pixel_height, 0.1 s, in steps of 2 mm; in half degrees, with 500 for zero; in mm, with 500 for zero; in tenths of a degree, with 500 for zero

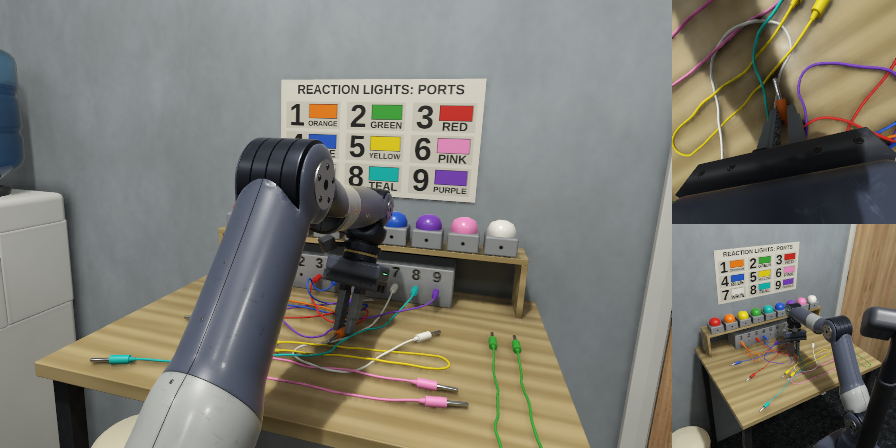R 26 337 747, -19 94 -28, -83 0 56, 12. Base. Camera 1175, 1 20 98, 100 -3 0

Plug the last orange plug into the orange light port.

R344322421500500500488 B500500500
